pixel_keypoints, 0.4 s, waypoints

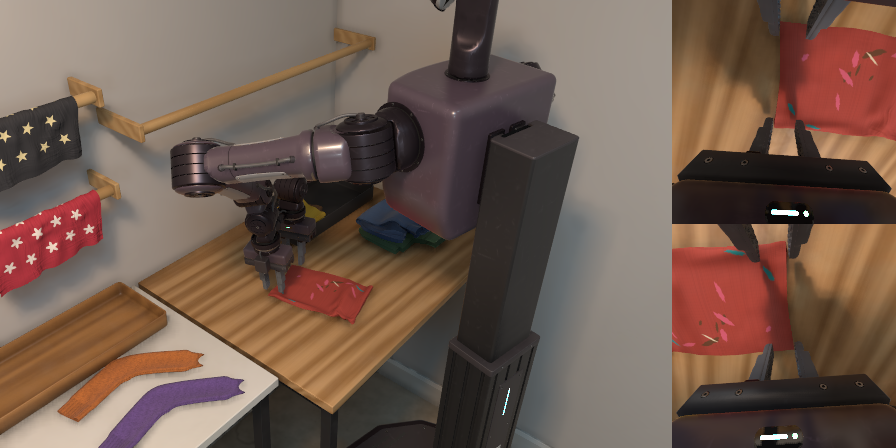R -110 90 1667, 1 87 50, -93 -18 32, 30. L -154 152 1572, 7 80 59, 93 16 -33, 31. Base. Camera 1822, 3 -84 -54

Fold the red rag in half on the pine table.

R456500506 L432541508448600508429594508 B500500500
